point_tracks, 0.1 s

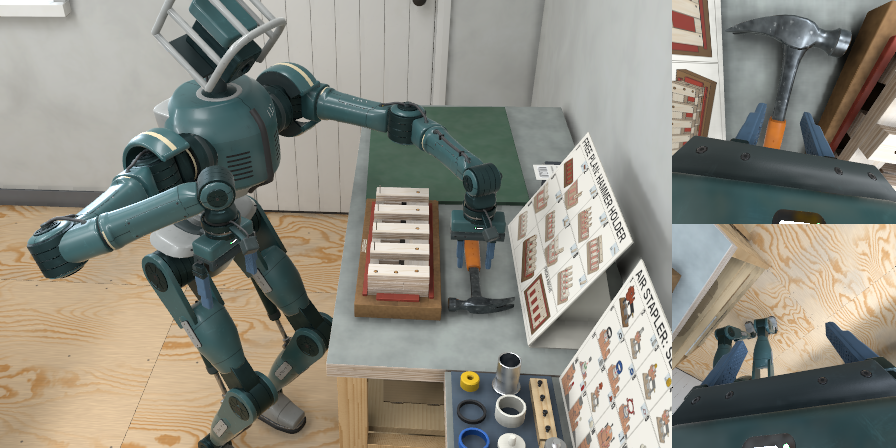R -197 111 1365, 3 82 57, -58 47 -66, 110. L 301 82 1603, 3 82 57, -99 -4 11, 49. Base. Camera 1899, -3 -82 -56
0: (221.5, 229.8, 1.297)
1: (252.0, 265.0, 1.408)
2: (204.4, 302.0, 1.322)
10: (477.6, 215.3, 1.534)
11: (457.2, 260.2, 1.606)
12: (489.2, 261.5, 1.599)
base: (0.000, 0.000, 0.000)

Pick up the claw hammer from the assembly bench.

0: (221.4, 230.0, 1.297)
1: (251.9, 265.1, 1.408)
2: (204.4, 302.1, 1.322)
10: (478.4, 220.0, 1.541)
11: (458.0, 264.6, 1.613)
12: (489.9, 265.8, 1.606)
